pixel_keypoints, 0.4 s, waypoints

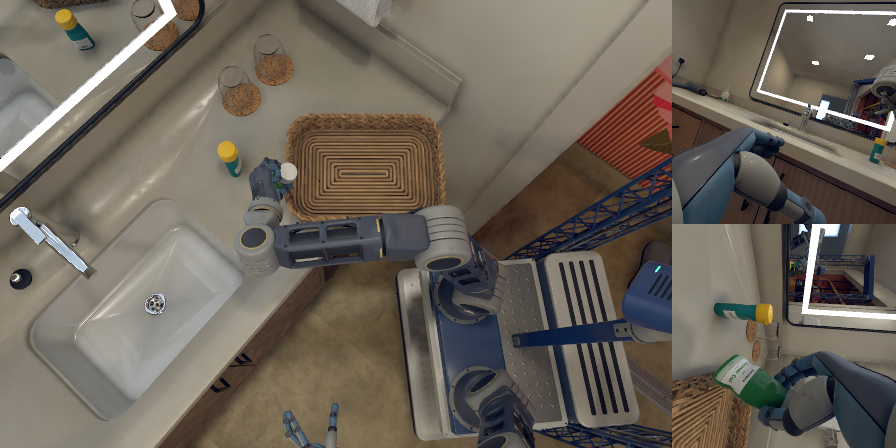R -115 -99 984, 47 -33 82, -55 -84 -3, 29, tips 13 16 104, 19 59 105, 5 57 105, -8 36 47. L -50 392 986, -20 -86 48, 95 -5 30, 81, tips 13 10 103, 18 -89 104, 3 -89 105, -11 -90 102. Camera 1934, 0 -28 -96

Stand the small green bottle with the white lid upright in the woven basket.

R450447510491422494479405499t503524493i499487496m500490496r500500500 L486866500498772500452785500
